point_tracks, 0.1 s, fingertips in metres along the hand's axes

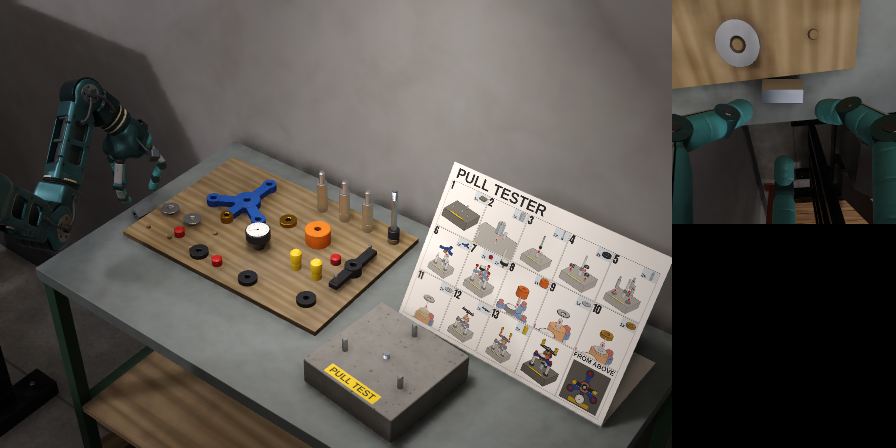R -419 -76 2089, 1 80 61, -96 18 -22, 58, tips 0 -37 153, 32 19 153, -32 19 153. Base. Camera 1271, -1 -79 -61
0: (125.2, 137.4, 2.016)
1: (151.9, 183.2, 2.098)
2: (114.1, 189.6, 2.081)
3 thumb: (0.000, -0.037, 0.153)
4 index: (0.032, 0.019, 0.153)
5 middle: (-0.032, 0.019, 0.153)
base: (0.000, 0.000, 0.000)

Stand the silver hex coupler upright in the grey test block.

0: (127.1, 143.3, 2.025)
1: (153.6, 188.7, 2.106)
2: (116.1, 195.1, 2.089)
3 thumb: (0.000, -0.038, 0.153)
4 index: (0.033, 0.018, 0.153)
5 middle: (-0.033, 0.018, 0.153)
